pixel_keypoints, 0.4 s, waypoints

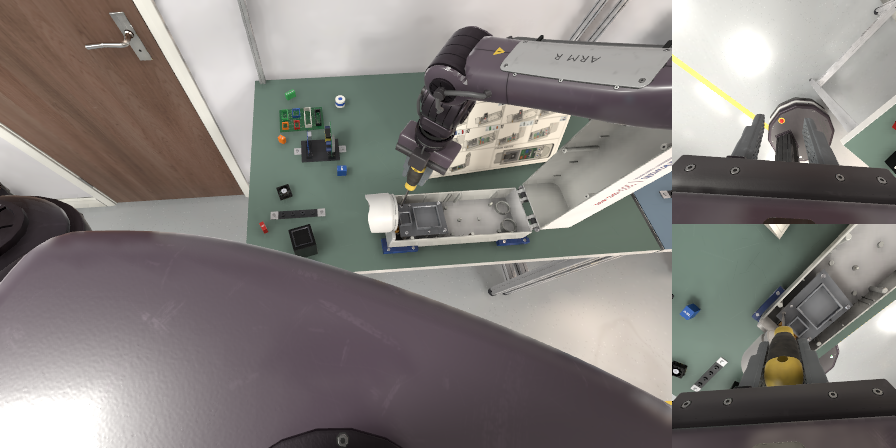R 179 -110 657, 0 41 91, 82 53 -23, 31. L -485 60 570, 0 41 91, 76 -59 27, 44. Base. Head 20 66. Camera 1600, 0 -41 -91

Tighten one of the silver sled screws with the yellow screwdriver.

R592374509576422504578432510 L195509499 B500500500
